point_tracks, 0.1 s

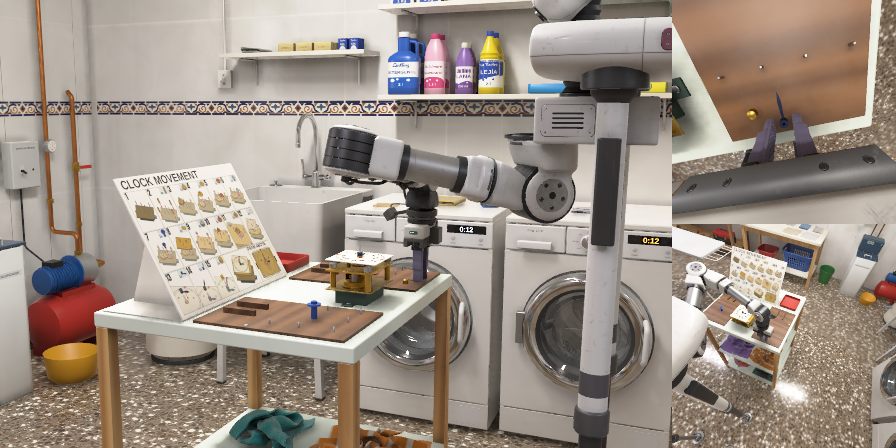R 191 116 1737, -1 99 17, 41 -15 90, 24. Base. Camera 403, 0 -99 -16
0: (420.6, 221.9, 1.717)
1: (416.1, 276.1, 1.717)
2: (422.1, 272.0, 1.757)
base: (0.000, 0.000, 0.000)

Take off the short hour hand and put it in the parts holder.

0: (420.1, 212.8, 1.713)
1: (415.7, 267.1, 1.713)
2: (421.5, 263.2, 1.753)
